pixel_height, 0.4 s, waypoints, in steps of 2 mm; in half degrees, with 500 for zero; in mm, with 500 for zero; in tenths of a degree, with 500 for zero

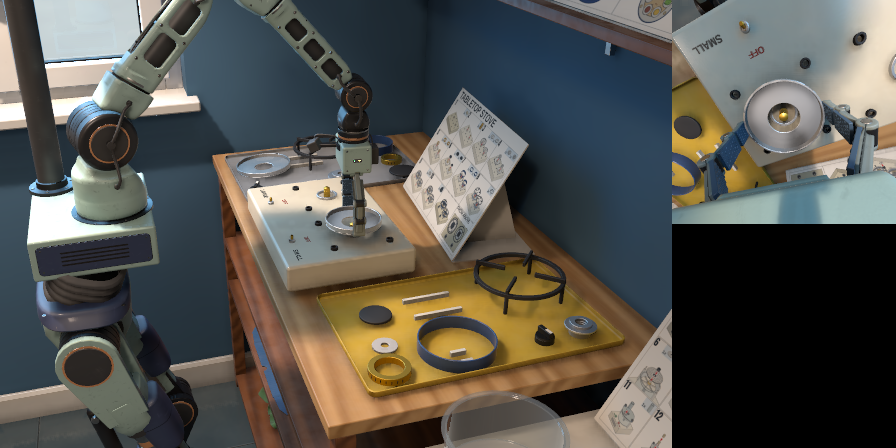R 30 735 1518, 0 100 0, -16 0 99, 120. Base. Camera 1667, 0 44 90, 100 1 0

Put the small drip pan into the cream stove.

R352219465500500500490 B500500500
